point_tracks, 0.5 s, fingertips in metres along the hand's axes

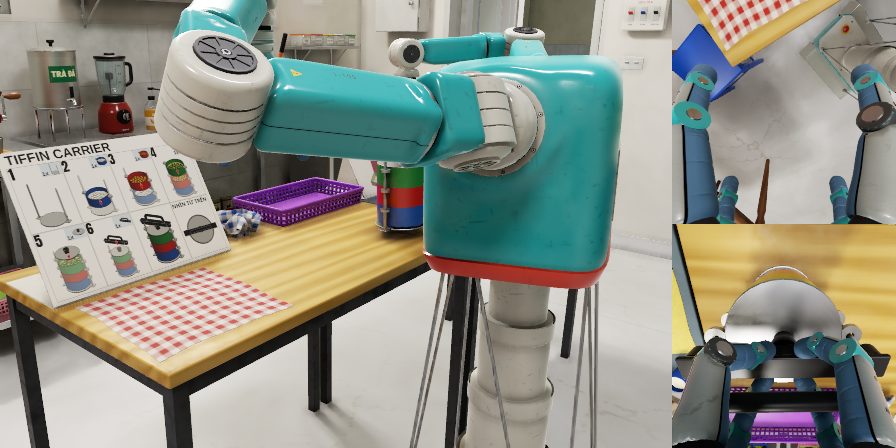R 160 -192 1494, -1 96 29, -99 2 -11, 26, tips 0 -18 121, 20 0 122, 0 21 122, -22 0 122. L -111 -104 846, 0 95 30, 40 -27 87, 126, tips 0 73 123, 73 0 123, 0 -73 123, -73 0 123. Base. Camera 469, 0 -96 -29
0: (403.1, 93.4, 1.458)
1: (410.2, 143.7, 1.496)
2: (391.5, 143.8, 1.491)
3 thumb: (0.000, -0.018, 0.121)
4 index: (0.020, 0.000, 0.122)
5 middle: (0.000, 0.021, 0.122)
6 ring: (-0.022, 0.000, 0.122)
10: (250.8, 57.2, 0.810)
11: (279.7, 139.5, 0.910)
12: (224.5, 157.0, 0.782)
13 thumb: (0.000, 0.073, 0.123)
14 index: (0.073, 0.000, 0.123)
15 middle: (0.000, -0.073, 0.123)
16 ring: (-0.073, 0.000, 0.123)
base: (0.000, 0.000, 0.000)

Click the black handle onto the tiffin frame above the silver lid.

0: (403.4, 101.3, 1.466)
1: (407.6, 151.1, 1.503)
2: (395.1, 151.2, 1.499)
3 thumb: (0.000, 0.014, 0.094)
4 index: (-0.024, 0.002, 0.079)
5 middle: (0.000, -0.024, 0.078)
6 ring: (0.023, 0.000, 0.079)
10: (250.6, 57.4, 0.809)
11: (279.6, 139.7, 0.909)
12: (224.3, 157.4, 0.781)
